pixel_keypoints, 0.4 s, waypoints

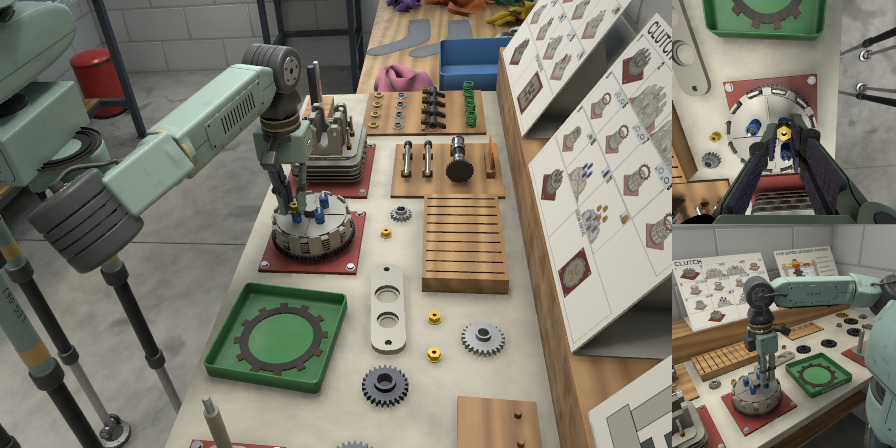R -75 -41 1009, 9 79 61, -97 -7 23, 16. Base. Camera 691, -9 -79 -61

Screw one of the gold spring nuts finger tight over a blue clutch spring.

R447375501469455515444472487 B500500500
